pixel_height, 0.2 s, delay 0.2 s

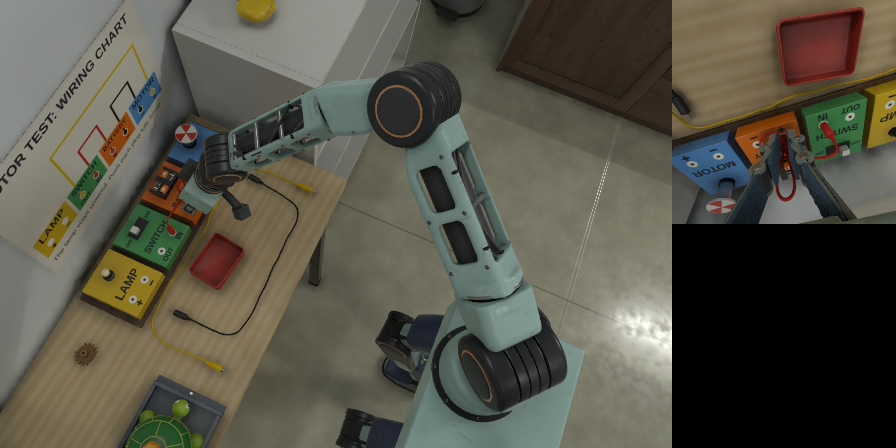R -237 1073 454, -37 92 11, -41 -5 -91, 12. Base. Camera 1140, 5 93 36, 100 -5 0

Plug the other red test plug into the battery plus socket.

R192202066499500498488 B500500500
